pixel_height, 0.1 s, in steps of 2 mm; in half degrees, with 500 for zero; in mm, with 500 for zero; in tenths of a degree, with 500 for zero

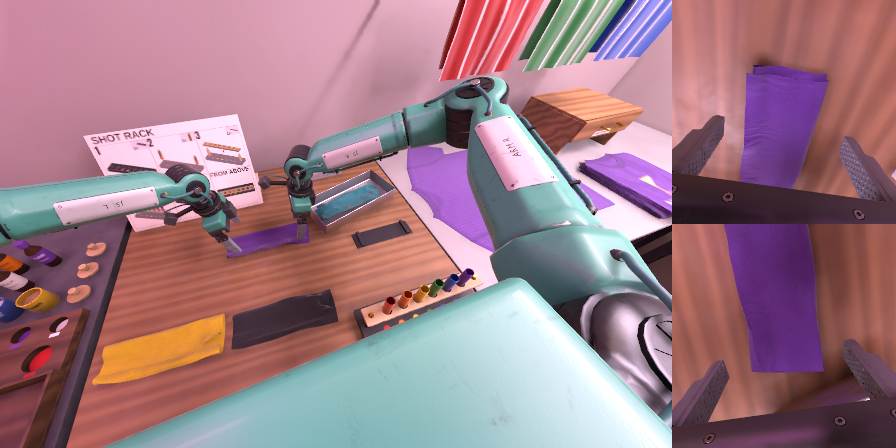R -120 536 453, -17 98 -6, -29 1 96, 108. L -297 536 404, 17 98 6, -29 -1 96, 108. Base. Camera 1417, 0 77 64, 100 0 0

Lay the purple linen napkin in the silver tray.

R296225430500501501500 L236237430500501501500 B500500500
